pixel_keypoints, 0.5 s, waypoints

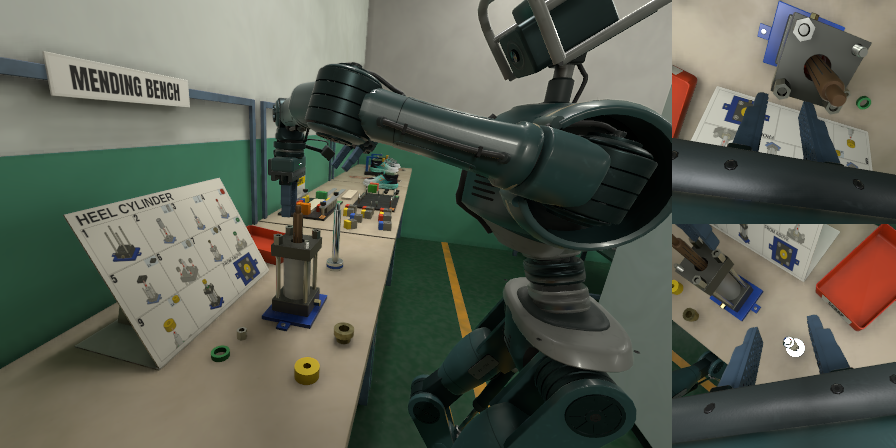R 15 -168 921, -58 81 -9, -52 -28 81, 46. L -108 -33 743, -5 96 29, -15 28 -95, 32. Base. Camera 430, 5 -95 -30

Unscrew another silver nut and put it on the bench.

R528362500 L454428522449509523458500520 B500500500
